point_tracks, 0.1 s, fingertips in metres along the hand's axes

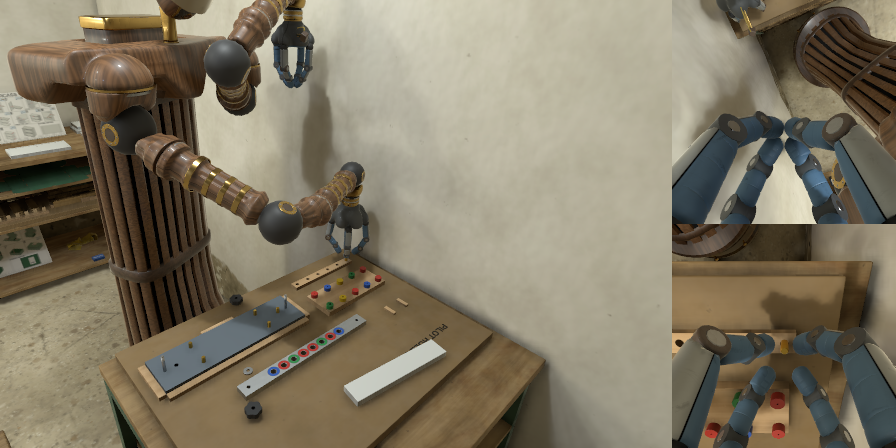R 38 90 1527, -5 89 46, 100 6 0, 34, tips 0 -27 179, 27 0 179, 0 27 178, -27 0 179. L -139 -460 1397, -5 88 46, -38 41 -83, 10, tips 0 14 179, 14 0 178, 0 -15 179, -14 1 178. Base. Camera 867, 4 -89 -46
0: (348.0, 218.1, 1.472)
1: (338.2, 247.9, 1.527)
2: (353.4, 248.8, 1.527)
3 thumb: (0.000, -0.027, 0.179)
4 index: (0.027, 0.000, 0.179)
5 middle: (0.000, 0.027, 0.178)
6 ring: (-0.027, 0.000, 0.179)
10: (292.1, 40.7, 1.342)
11: (289.9, 81.5, 1.385)
12: (294.2, 80.2, 1.410)
13 thumb: (0.000, 0.014, 0.179)
14 index: (0.014, 0.000, 0.178)
15 middle: (0.000, -0.015, 0.179)
16 ring: (-0.014, 0.001, 0.178)
base: (0.000, 0.000, 0.000)

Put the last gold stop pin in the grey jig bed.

0: (347.8, 219.4, 1.473)
1: (338.7, 249.2, 1.529)
2: (352.5, 249.9, 1.529)
3 thumb: (0.000, -0.023, 0.179)
4 index: (0.023, 0.000, 0.179)
5 middle: (0.000, 0.023, 0.178)
6 ring: (-0.022, 0.000, 0.179)
10: (292.0, 40.7, 1.342)
11: (289.9, 81.5, 1.385)
12: (294.1, 80.2, 1.410)
14 index: (0.015, 0.000, 0.179)
16 ring: (-0.015, 0.000, 0.179)
